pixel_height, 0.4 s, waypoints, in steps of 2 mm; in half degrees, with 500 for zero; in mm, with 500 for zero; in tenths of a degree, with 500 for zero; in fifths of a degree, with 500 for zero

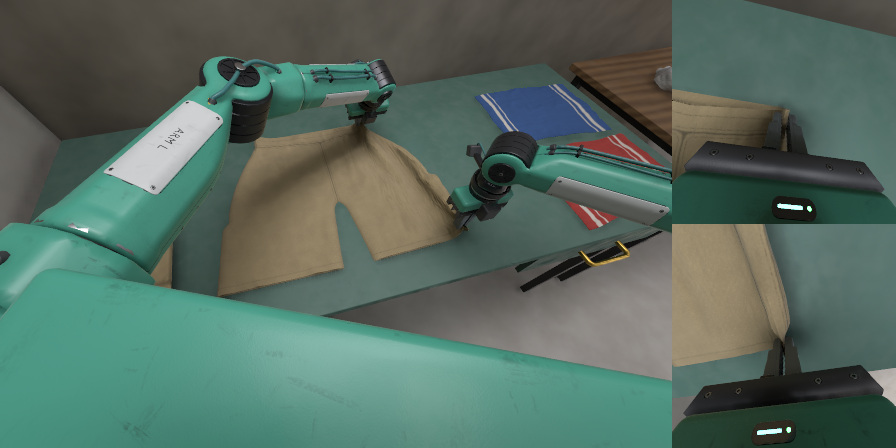R 297 542 342, 1 100 1, 97 -1 26, 4. L 76 550 726, -10 88 47, 97 -2 25, 9. Base. Head 10 58. Camera 1385, 0 85 53, 100 0 0

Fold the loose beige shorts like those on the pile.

R463210447500500500496 L357112433501500497495 B500500500 E501500
